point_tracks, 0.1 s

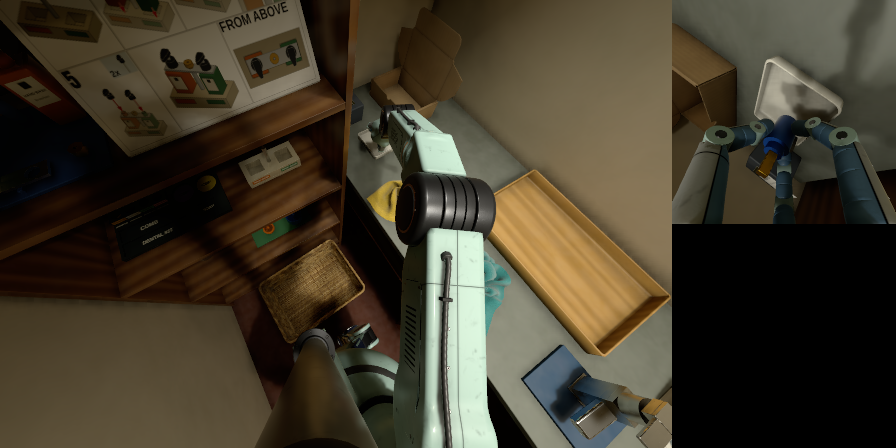R 160 -316 807, 3 -23 97, -88 45 13, 25, tips 0 -22 146, 16 9 145, -19 11 146. Base. Head 62 69. Camera 1530, 0 -36 -93
0: (385.7, 129.2, 0.690)
1: (385.0, 132.1, 0.804)
2: (373.6, 138.3, 0.810)
3: (0.000, -0.022, 0.146)
4: (0.016, 0.009, 0.145)
5: (-0.019, 0.011, 0.146)
base: (0.000, 0.000, 0.000)
head: (1.082, 1.201)

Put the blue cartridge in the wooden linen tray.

0: (388.3, 128.2, 0.670)
1: (385.4, 132.6, 0.785)
2: (377.5, 136.9, 0.789)
3: (0.000, -0.006, 0.139)
4: (0.001, 0.001, 0.137)
5: (-0.001, -0.004, 0.135)
